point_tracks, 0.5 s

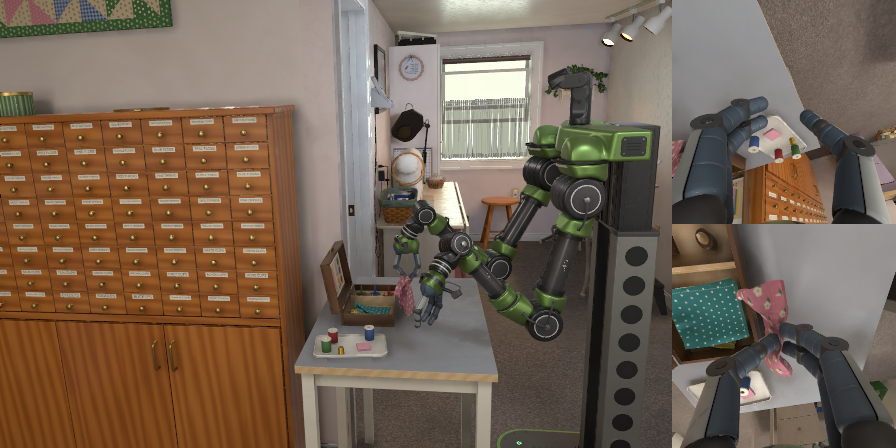R 261 183 1957, 13 97 21, 98 -9 -19, 0, tips 0 -13 144, 12 3 146, -12 3 146. L 250 277 1588, -21 94 27, -63 8 -78, 35, tips 0 27 145, 12 -25 146, -12 -25 147. Base. Camera 1595, -4 -97 -23
0: (405.2, 242.2, 1.931)
1: (405.9, 275.1, 1.959)
2: (411.6, 274.6, 1.955)
3: (0.000, -0.013, 0.144)
4: (0.012, 0.003, 0.146)
5: (-0.012, 0.003, 0.146)
10: (432.9, 281.2, 1.556)
11: (417.2, 321.5, 1.567)
12: (426.9, 317.4, 1.609)
13: (0.000, 0.027, 0.145)
14: (0.012, -0.025, 0.146)
15: (-0.012, -0.025, 0.147)
base: (0.000, 0.000, 0.000)

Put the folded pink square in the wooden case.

0: (384.8, 254.6, 1.954)
1: (387.7, 286.9, 1.980)
2: (393.2, 286.2, 1.976)
3: (0.000, -0.004, 0.141)
4: (0.012, -0.005, 0.143)
5: (-0.012, -0.005, 0.143)
10: (432.8, 281.2, 1.556)
11: (417.1, 321.5, 1.567)
12: (426.8, 317.4, 1.610)
13: (0.000, 0.027, 0.146)
14: (0.012, -0.026, 0.147)
15: (-0.012, -0.026, 0.147)
